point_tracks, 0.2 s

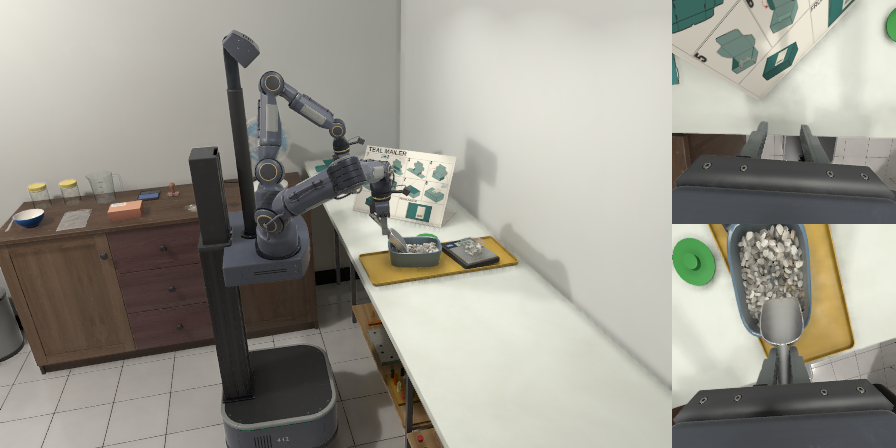R 174 22 1820, 13 90 42, -5 43 -90, 16. L 53 -194 2175, 21 87 44, 15 42 -90, 46. Base. Camera 935, -4 -90 -43
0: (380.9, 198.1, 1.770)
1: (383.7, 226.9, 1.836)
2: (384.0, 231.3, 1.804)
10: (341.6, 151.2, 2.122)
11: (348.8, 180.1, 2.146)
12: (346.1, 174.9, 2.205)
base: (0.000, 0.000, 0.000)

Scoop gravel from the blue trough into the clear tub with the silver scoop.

0: (381.1, 204.4, 1.780)
1: (386.6, 233.4, 1.839)
2: (386.8, 236.0, 1.821)
10: (341.4, 151.1, 2.122)
11: (348.7, 180.1, 2.146)
12: (346.0, 174.9, 2.205)
